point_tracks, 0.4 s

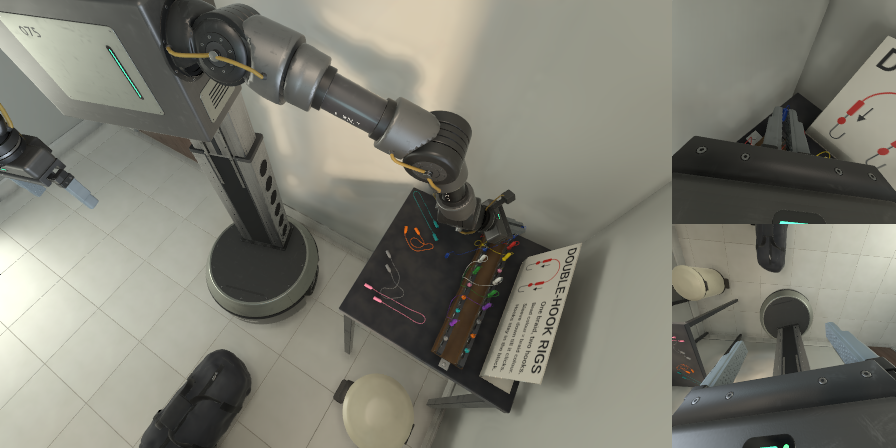R -519 -55 622, 3 49 87, -97 -21 15, 110. L 507 11 911, 90 18 40, 4 87 -49, 7. Base. Camera 1689, -3 -49 -87
0: (4.8, 150.8, 0.518)
1: (91.2, 200.8, 0.613)
2: (33.3, 187.6, 0.632)
10: (486.6, 218.9, 0.863)
11: (519.0, 231.3, 0.904)
12: (515.9, 222.7, 0.917)
base: (0.000, 0.000, 0.000)

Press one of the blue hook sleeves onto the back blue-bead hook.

0: (4.9, 150.9, 0.518)
1: (91.3, 200.9, 0.613)
2: (33.4, 187.7, 0.632)
10: (485.1, 220.3, 0.873)
11: (517.0, 232.1, 0.915)
12: (514.2, 224.4, 0.927)
